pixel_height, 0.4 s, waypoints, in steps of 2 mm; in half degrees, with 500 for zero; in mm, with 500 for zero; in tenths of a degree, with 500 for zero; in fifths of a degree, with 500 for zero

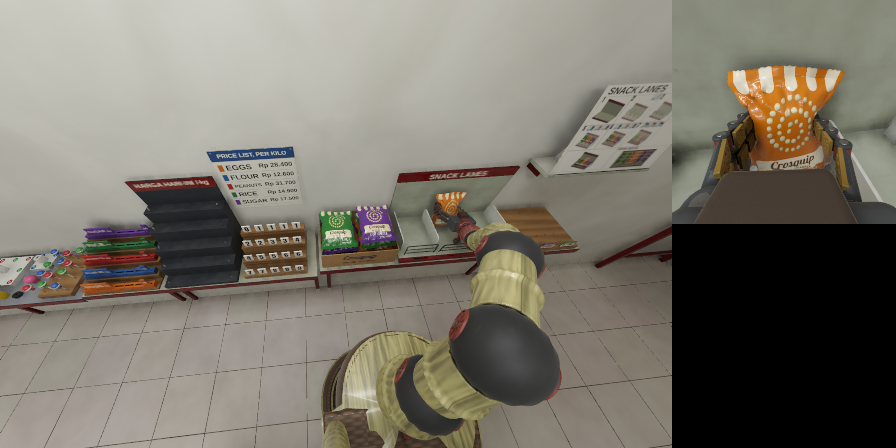R 525 807 704, 2 38 92, 100 -2 -1, 82. Base. Head -6 53. Camera 1790, 0 80 60, 100 0 0

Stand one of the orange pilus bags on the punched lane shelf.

R444206486489500499540 B500501500
